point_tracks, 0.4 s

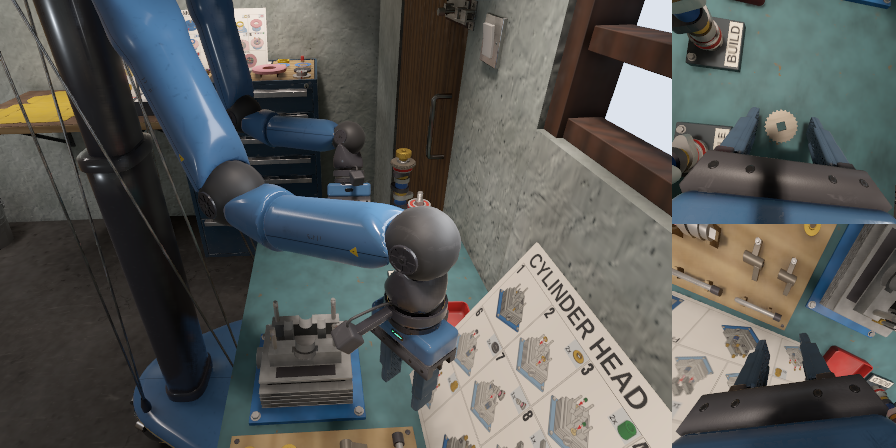R 91 207 540, 2 84 54, -61 -42 67, 43. L 30 30 950, 1 100 8, -100 1 2, 67. Base. Camera 589, -2 -84 -54
0: (412.6, 315.6, 0.475)
1: (423.4, 399.2, 0.519)
2: (388.1, 366.2, 0.562)
10: (347.9, 183.5, 0.940)
11: (329.2, 236.3, 0.951)
12: (367.4, 236.1, 0.949)
base: (0.000, 0.000, 0.000)

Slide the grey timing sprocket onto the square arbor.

0: (412.6, 315.3, 0.476)
1: (423.4, 398.9, 0.519)
2: (388.1, 366.0, 0.562)
10: (347.9, 186.6, 0.944)
11: (329.3, 239.1, 0.955)
12: (367.4, 238.9, 0.953)
